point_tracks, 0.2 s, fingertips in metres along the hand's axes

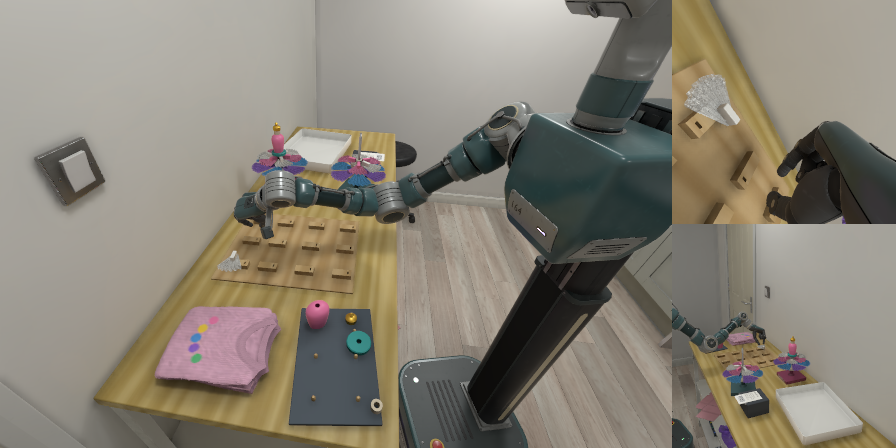R -235 0 890, 0 39 92, -100 -8 4, 9, tips 15 30 124, 16 64 126, 6 44 74, -10 40 66, -22 39 60. Base. Camera 634, 2 -80 -60
0: (243.1, 204.9, 0.780)
1: (259.5, 223.6, 0.890)
2: (249.8, 222.7, 0.891)
3 thumb: (0.015, 0.030, 0.124)
4 index: (0.016, 0.064, 0.126)
5 middle: (0.006, 0.044, 0.074)
6 ring: (-0.010, 0.040, 0.066)
7 little: (-0.022, 0.039, 0.060)
base: (0.000, 0.000, 0.000)

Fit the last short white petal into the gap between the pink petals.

0: (223.3, 218.9, 0.753)
1: (242.0, 236.5, 0.863)
2: (232.0, 235.8, 0.863)
3 thumb: (0.015, 0.031, 0.124)
4 index: (0.015, 0.064, 0.125)
5 middle: (0.006, 0.043, 0.074)
7 little: (-0.021, 0.039, 0.060)
